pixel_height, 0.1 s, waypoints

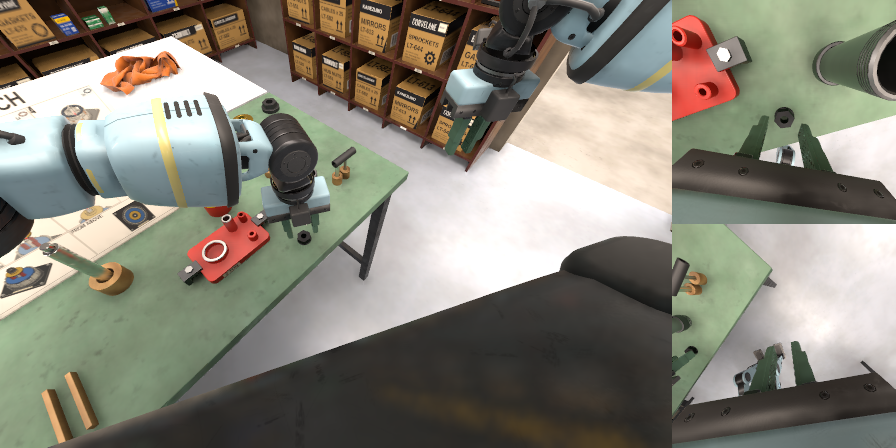R 222 290 361, 0 100 0, 98 0 17, 21. L -71 434 276, -1 100 0, 96 1 26, 42. Base. Camera 478, 0 83 55, 100 0 0

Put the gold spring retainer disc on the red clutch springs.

R458145189500500499500 L301224057500500500500 B500500500
